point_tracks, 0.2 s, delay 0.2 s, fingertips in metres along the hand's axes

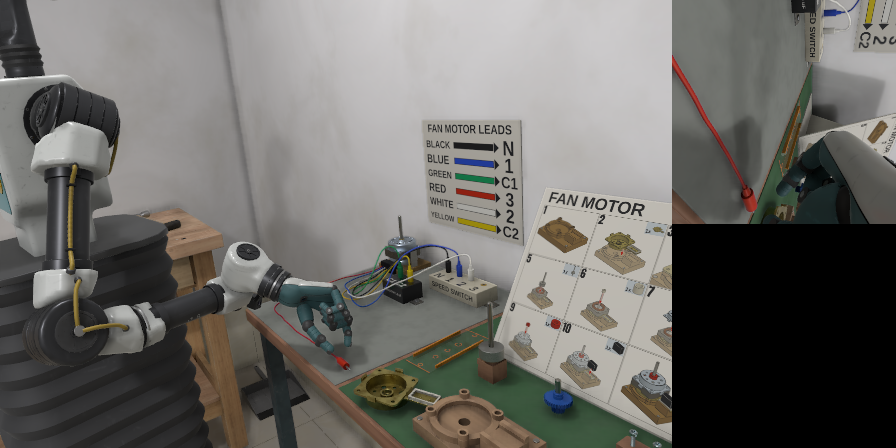R 3 209 897, 43 76 -49, 88 -23 41, 10, tips 15 29 124, 15 64 126, 7 44 74, -10 40 66, -22 39 59. Base. Camera 480, -12 -96 -26
0: (309.2, 286.1, 0.957)
1: (329.4, 344.6, 0.891)
2: (344.1, 339.0, 0.904)
3 thumb: (0.015, 0.029, 0.124)
4 index: (0.015, 0.064, 0.126)
5 middle: (0.007, 0.044, 0.074)
6 ring: (-0.010, 0.040, 0.066)
7 little: (-0.022, 0.039, 0.059)
base: (0.000, 0.000, 0.000)

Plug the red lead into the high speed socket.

0: (310.2, 288.9, 0.958)
1: (330.0, 347.5, 0.892)
2: (344.9, 342.0, 0.904)
4 index: (0.015, 0.065, 0.126)
5 middle: (0.007, 0.044, 0.073)
7 little: (-0.021, 0.039, 0.059)
